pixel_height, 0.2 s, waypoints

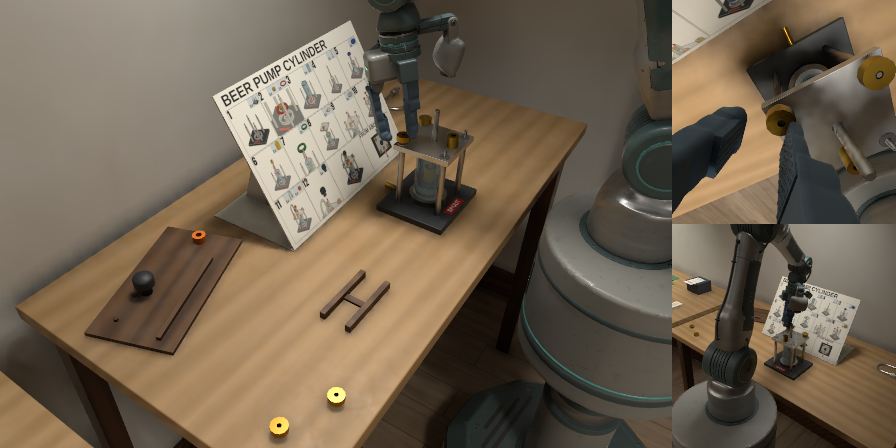R 127 520 920, 15 98 -14, 97 -13 20, 32. Base. Camera 695, 0 62 78, 100 0 0

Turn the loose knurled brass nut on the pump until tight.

R405135170499500499500 B500500500
